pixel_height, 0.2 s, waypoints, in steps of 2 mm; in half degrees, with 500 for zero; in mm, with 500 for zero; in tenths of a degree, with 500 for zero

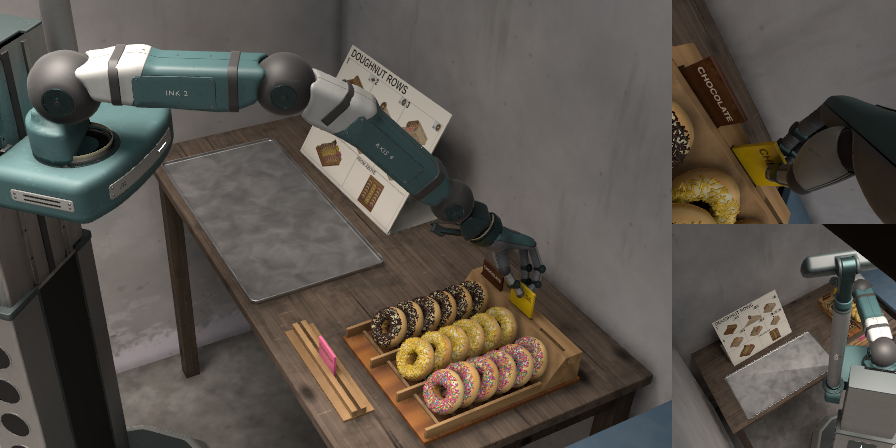R 352 1002 1235, 26 89 -37, 86 -5 50, 0, tips 15 39 124, 22 54 126, 4 54 125. Base. Camera 1903, 1 57 82, 100 -1 0

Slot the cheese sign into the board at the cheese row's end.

R522289449500500500500t502514494i499491497m501494497 B500500500
